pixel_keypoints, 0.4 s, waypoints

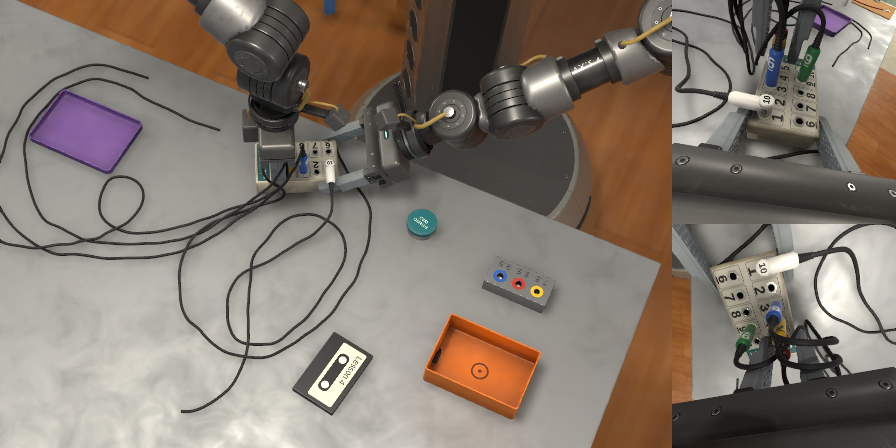R -83 -86 1590, -2 50 86, 7 86 -50, 25. L -14 -88 1637, -89 27 36, -6 -86 50, 70. Camera 1395, 2 -50 -86

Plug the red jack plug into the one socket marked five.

R437325490439378492441421490 L565372500488363504493457497
